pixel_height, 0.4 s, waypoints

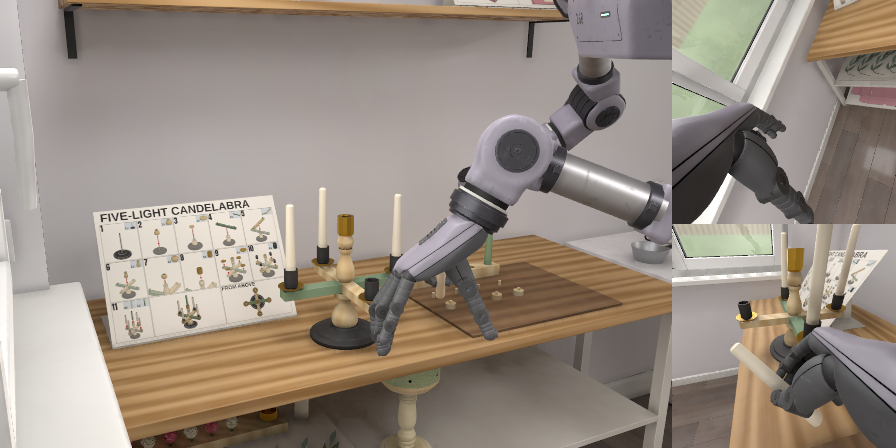R 232 493 1373, -3 81 -59, -100 0 6, 12, tips 15 32 124, 22 60 125, 5 59 126, -12 42 59, -27 39 53. L 115 315 691, 14 97 -18, 98 -16 -11, 96, tips 15 12 123, 26 -105 124, 5 -106 125, -16 -106 122, -40 -102 103. Base. Camera 618, 0 26 97, 100 0 0

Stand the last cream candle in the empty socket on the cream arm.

R420261192449519509488t504531487i499485494m500483491r500500500l500501499 L435334304 B500500500
